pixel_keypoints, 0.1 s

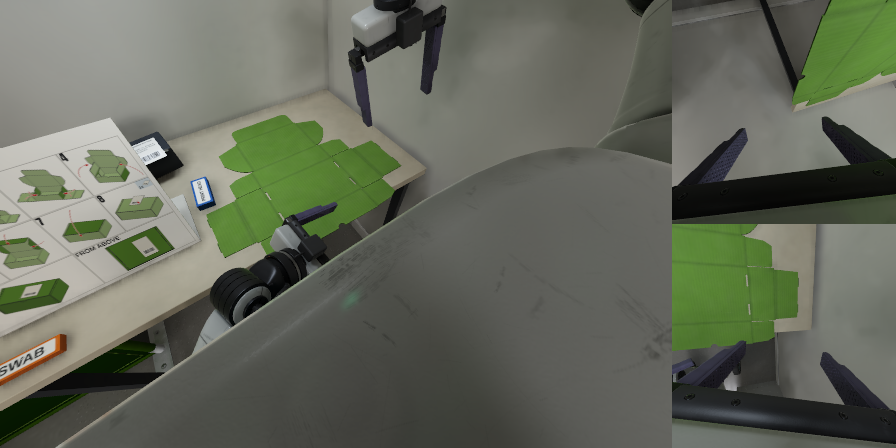R 126 -252 465, 24 41 88, 88 -48 -1, 128. L 34 14 485, 62 -32 71, -65 -72 24, 128. Base. Head -37 57. Camera 1312, 0 -55 -84

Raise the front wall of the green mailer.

R543218505514338517577287506 L476543501 B500500500
